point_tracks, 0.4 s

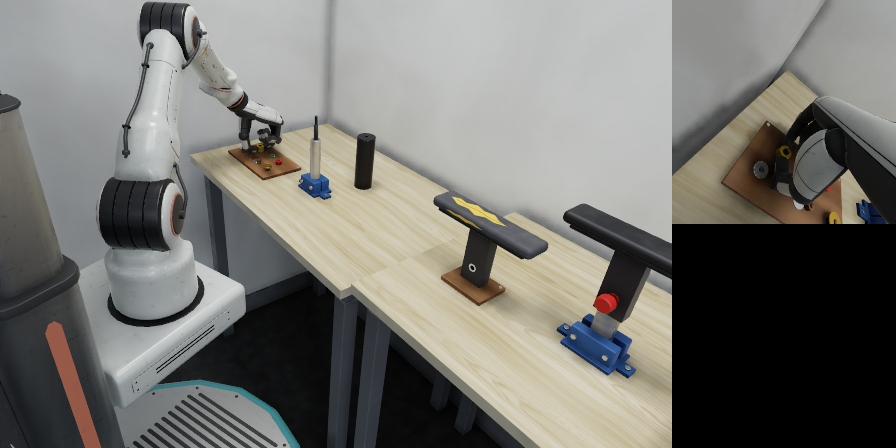R -231 -226 1608, -1 83 56, 75 -36 55, 6, tips 24 45 154, 26 83 156, 9 62 99, -14 57 88, -30 56 80. Base. Camera 1424, 4 -85 -53
0: (258.0, 113.9, 1.541)
1: (257.5, 151.7, 1.600)
2: (264.3, 149.3, 1.615)
3: (0.024, 0.045, 0.154)
4: (0.026, 0.083, 0.156)
5: (0.009, 0.062, 0.099)
6: (-0.014, 0.057, 0.088)
7: (-0.030, 0.056, 0.080)
base: (0.000, 0.000, 0.000)

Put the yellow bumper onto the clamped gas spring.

0: (257.8, 113.0, 1.540)
1: (258.0, 150.6, 1.601)
2: (263.4, 148.8, 1.612)
3: (0.025, 0.053, 0.152)
4: (0.027, 0.076, 0.153)
5: (0.009, 0.062, 0.092)
6: (-0.014, 0.059, 0.082)
7: (-0.030, 0.058, 0.074)
